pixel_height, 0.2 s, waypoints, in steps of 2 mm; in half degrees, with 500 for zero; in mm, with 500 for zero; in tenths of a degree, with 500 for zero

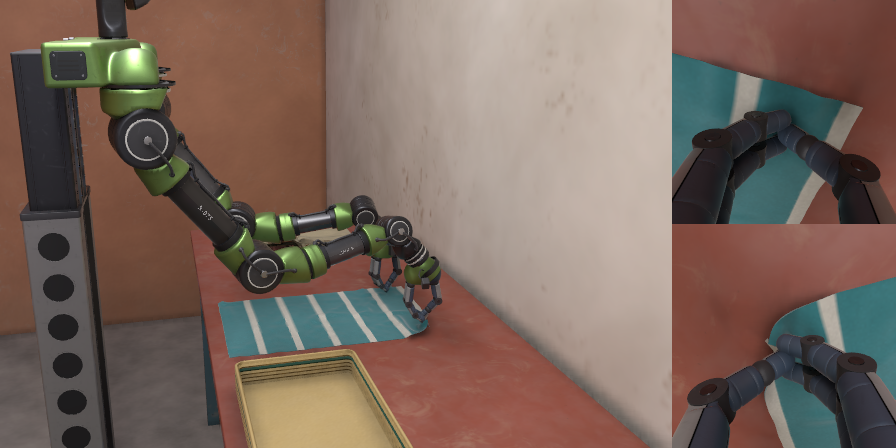R 213 695 1589, 3 100 2, -100 3 -7, 0, tips 0 0 141, 12 3 145, -12 3 144. L 139 717 1848, 1 100 -2, 91 0 41, 0, tips 0 4 144, 12 -3 146, -12 -3 146. Base. Camera 1539, 0 28 96, 100 0 0

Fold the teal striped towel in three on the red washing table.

R421314422t500512494i500487494m500488494 L385283413500500501510t500509502i500491501m500491501 B500500500
